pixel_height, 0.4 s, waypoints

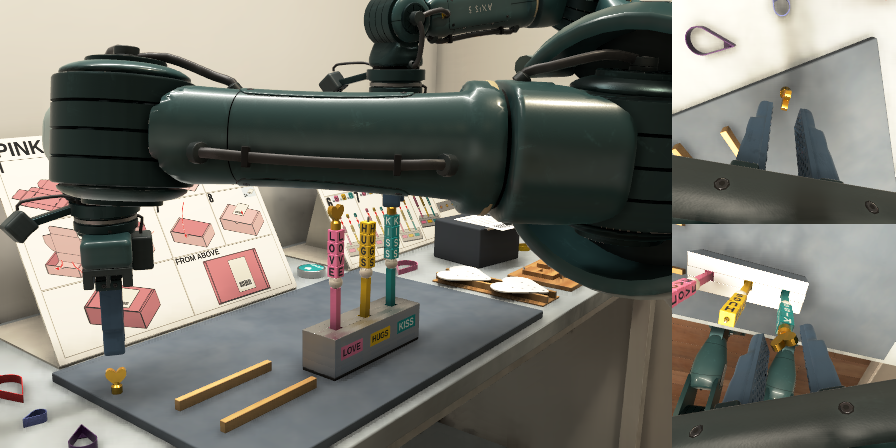R 72 164 895, 1 100 0, 22 0 98, 29. L -235 294 741, 0 100 1, -27 -1 96, 21. Base. Camera 370, 0 22 98, 100 -1 0

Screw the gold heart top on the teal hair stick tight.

R393194205500399500501 L113337076500500500500 B500500500
